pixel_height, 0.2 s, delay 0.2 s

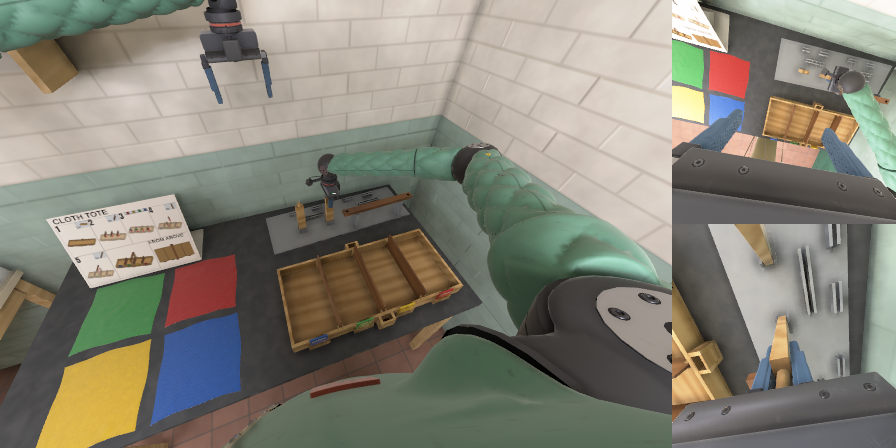R -28 719 760, 0 100 0, -36 0 93, 17. L -227 206 612, 0 100 0, 94 0 34, 110. Base. Head -20 48. Camera 864, 0 75 66, 100 0 0

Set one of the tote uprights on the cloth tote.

R329195194500500500483 L244093658500500500500 B500500500
